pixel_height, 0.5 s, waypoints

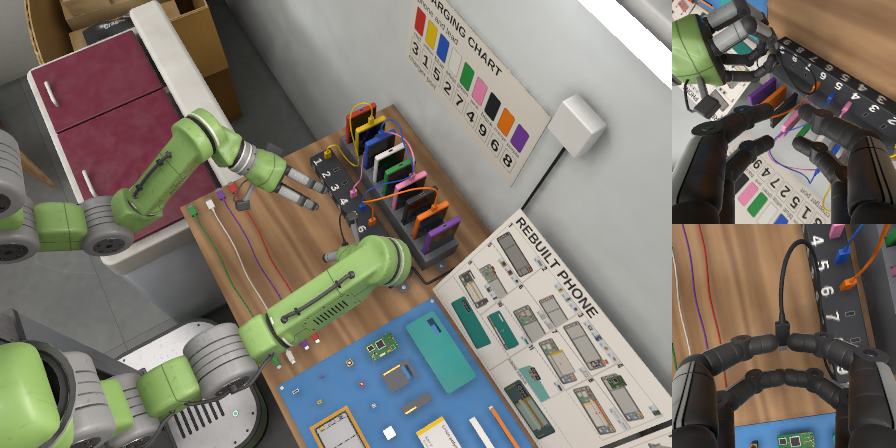R 11 1051 401, -20 91 37, 94 7 34, 6, tips 18 -12 131, 18 11 131, -18 6 130, -18 -6 130. L -60 940 494, 76 64 -13, -44 64 63, 22, tips 19 20 146, 18 -17 146, -18 -17 146, -18 17 146. Base. Camera 1172, -1 91 42, 100 2 0

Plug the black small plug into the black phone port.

R344225155531482505494t500506496i500490493m500493495r500507495 L319196227511502494502t500500500i500497501m500498501r500503501 B500500500
